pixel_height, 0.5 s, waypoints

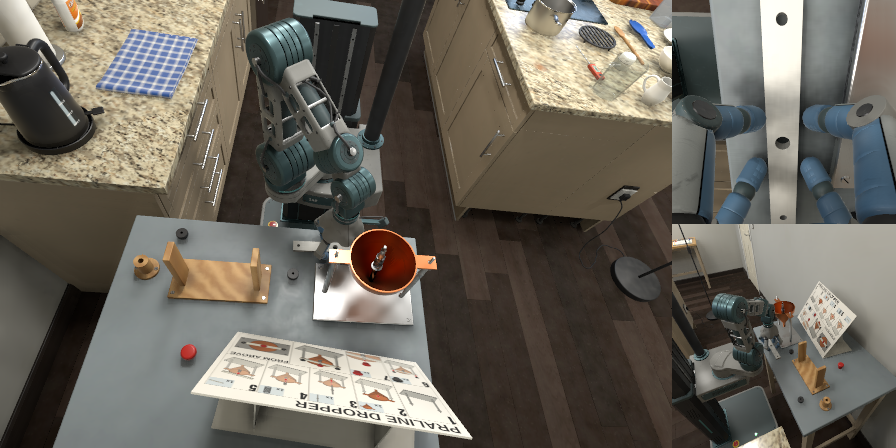R 116 829 429, 0 100 0, -69 0 -72, 52, tips 0 -35 157, 36 0 157, 0 36 157, -37 0 157. Base. Camera 846, 12 85 51, 99 -14 0

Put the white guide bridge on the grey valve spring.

R334246014500500500481t500511497i485500496m500485496r514500496 B500500500
